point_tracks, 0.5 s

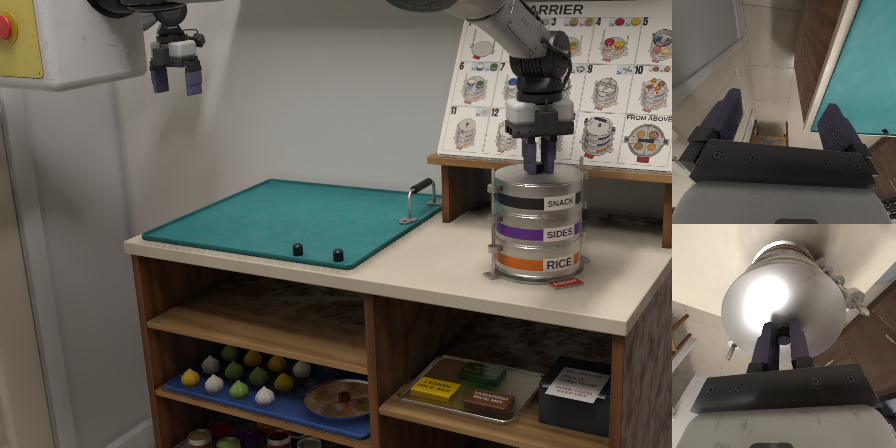R 321 -94 1451, 5 95 30, 100 -7 6, 16. L -354 -304 2044, 6 95 29, 80 13 -58, 94. Base. Camera 532, -5 -95 -29
0: (538.5, 87.9, 1.415)
1: (526.2, 164.2, 1.450)
2: (548.8, 162.6, 1.452)
10: (170.6, 32.4, 2.008)
11: (194.6, 88.2, 2.010)
12: (158.8, 85.8, 2.077)
base: (0.000, 0.000, 0.000)

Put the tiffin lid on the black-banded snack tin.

0: (538.6, 86.3, 1.415)
1: (521.6, 162.9, 1.449)
2: (553.2, 160.7, 1.452)
10: (170.6, 32.4, 2.008)
11: (194.6, 88.1, 2.010)
12: (158.8, 85.8, 2.077)
